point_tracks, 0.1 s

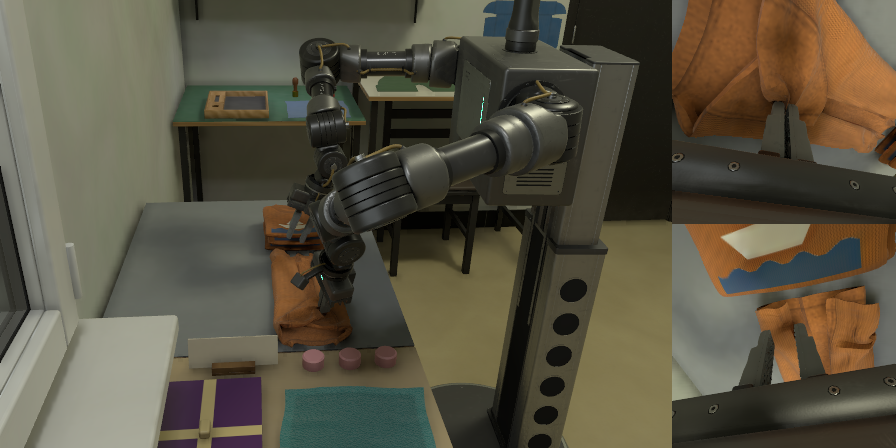R -96 27 1551, -40 85 35, 91 32 27, 23. L -24 172 1342, -17 68 72, -37 -72 59, 2. Base. Camera 770, 3 -90 -43
0: (314.7, 191.9, 1.509)
1: (287.5, 231.4, 1.546)
2: (303.9, 237.0, 1.557)
10: (333.0, 268.7, 1.256)
11: (321.6, 299.9, 1.348)
12: (325.4, 308.3, 1.335)
base: (0.000, 0.000, 0.000)

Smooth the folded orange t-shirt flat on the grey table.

0: (314.8, 191.8, 1.509)
1: (287.6, 231.4, 1.546)
2: (304.0, 236.9, 1.557)
10: (333.1, 269.7, 1.255)
11: (322.1, 301.0, 1.347)
12: (325.3, 308.6, 1.335)
base: (0.000, 0.000, -0.001)
